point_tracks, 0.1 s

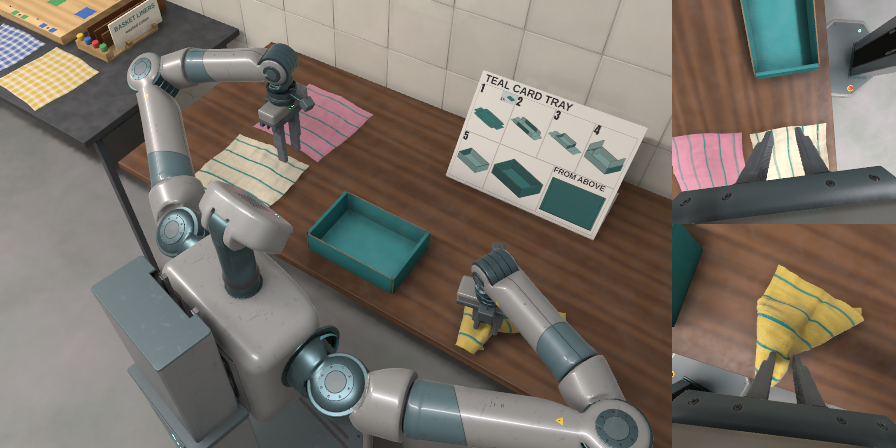R 332 224 1367, 14 52 84, 91 26 -31, 30. L -117 -183 1551, 3 64 77, -58 64 -51, 40. Base. Camera 1257, -4 -64 -77
0: (489.3, 301.8, 1.266)
1: (474.3, 320.9, 1.375)
2: (496.7, 328.0, 1.360)
10: (283.8, 112.6, 1.459)
11: (280.8, 156.9, 1.536)
12: (295.7, 142.9, 1.566)
base: (0.000, 0.000, 0.000)

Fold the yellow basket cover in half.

0: (489.8, 297.9, 1.252)
1: (473.3, 317.1, 1.362)
2: (498.6, 325.3, 1.344)
10: (299.3, 118.1, 1.445)
11: (295.7, 162.5, 1.522)
12: (310.4, 148.3, 1.553)
